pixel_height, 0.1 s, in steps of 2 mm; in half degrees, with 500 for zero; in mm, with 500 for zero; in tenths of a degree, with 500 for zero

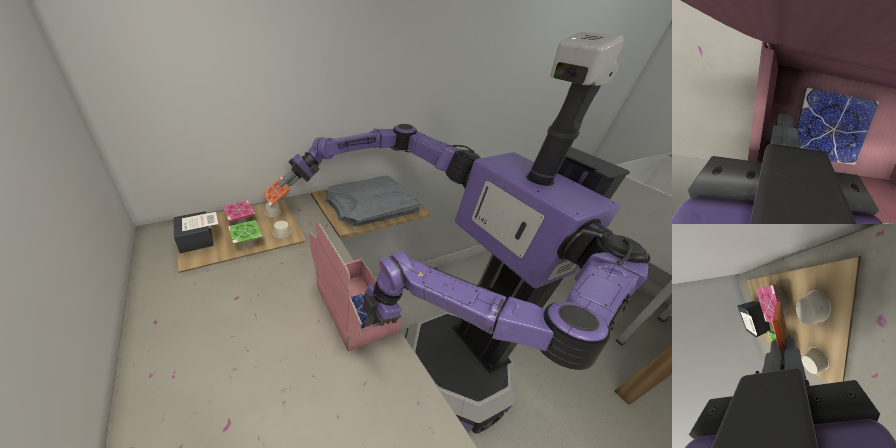R -184 606 1029, -73 59 -33, 54 81 25, 8. L 114 725 485, -22 97 -10, -39 1 92, 0. Base. Camera 1562, 2 61 79, 100 -3 0

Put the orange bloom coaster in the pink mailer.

R291186486502478498497 L369329415500500500500 B500500500
